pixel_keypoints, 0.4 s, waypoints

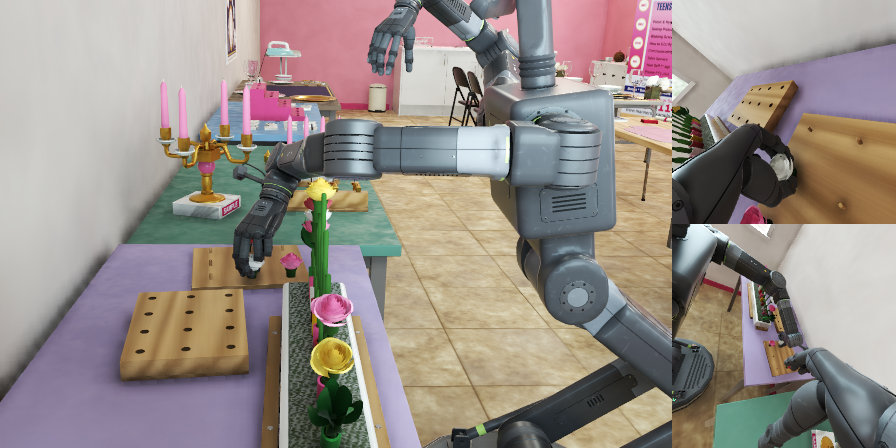R 143 -358 1548, -3 96 29, -53 23 -81, 96, tips 15 -12 123, 21 106 124, 4 106 125, -13 107 122, -28 104 102. L -166 87 1316, -5 97 25, 43 -20 88, 17, tips 16 -28 124, 24 -60 126, 6 -60 125, -10 -40 62, -21 -39 56. Base. Camera 501, 3 -96 -29

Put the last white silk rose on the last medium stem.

R563186500572265500549269500 L416469498418556493412560503t501495499i500504499m500503499r500498496l500498497 B500500500
